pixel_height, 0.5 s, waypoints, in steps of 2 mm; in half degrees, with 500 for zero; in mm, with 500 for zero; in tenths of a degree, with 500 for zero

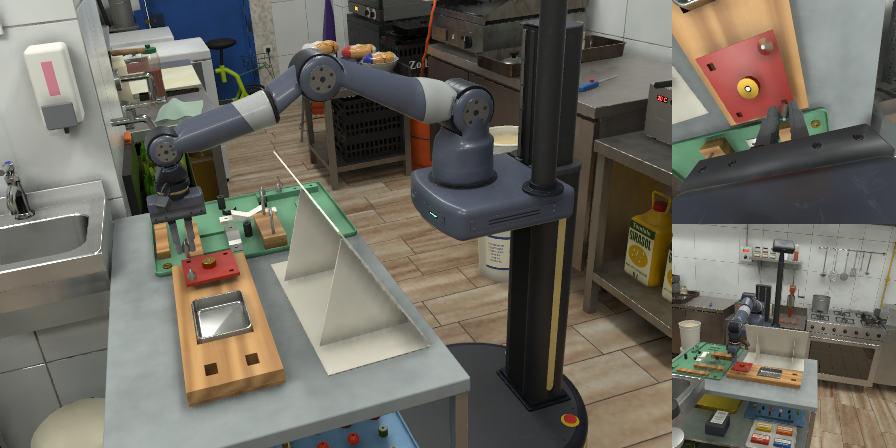R -373 604 1198, 0 100 0, -95 0 -30, 17. Base. Camera 1556, -4 43 90, 100 8 0

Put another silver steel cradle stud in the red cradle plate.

R184248473500500500493 B500500500
